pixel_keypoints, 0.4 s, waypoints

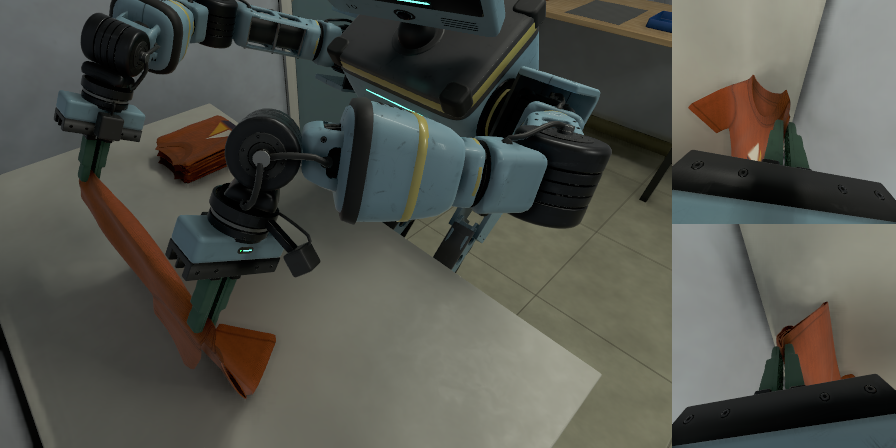R -402 -83 678, -39 86 33, 64 0 77, 5. L -150 106 468, -40 86 32, -64 -1 -77, 4. Base. Camera 1443, 0 -74 -67

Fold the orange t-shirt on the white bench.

R252281488217383467238390475 L376449478320594449344594461 B500500500
